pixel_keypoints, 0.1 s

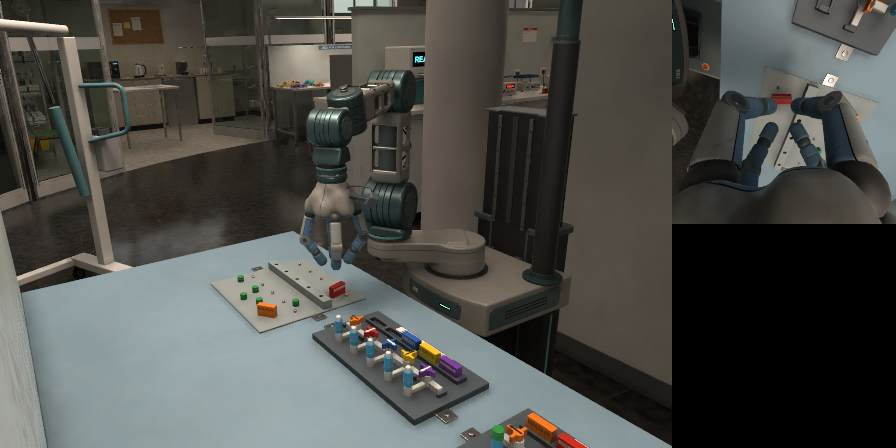R -2 66 1082, 3 95 32, -100 6 -6, 32, tips 0 -26 157, 26 0 157, 0 25 157, -25 0 158. Base. Camera 502, -3 -95 -32

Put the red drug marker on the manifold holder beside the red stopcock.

R493462510506545511483546512t500500500i500500500m500500500r500500500 B500500500
